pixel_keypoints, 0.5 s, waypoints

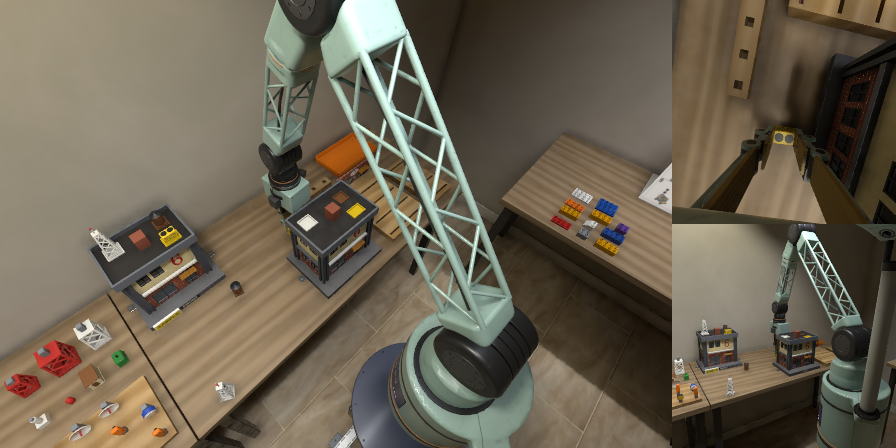R -145 16 1127, 0 59 80, 76 53 -39, 37. Base. Camera 930, 1 -60 -80

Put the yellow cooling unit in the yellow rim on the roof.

R446403336446443351457455351 B500500500
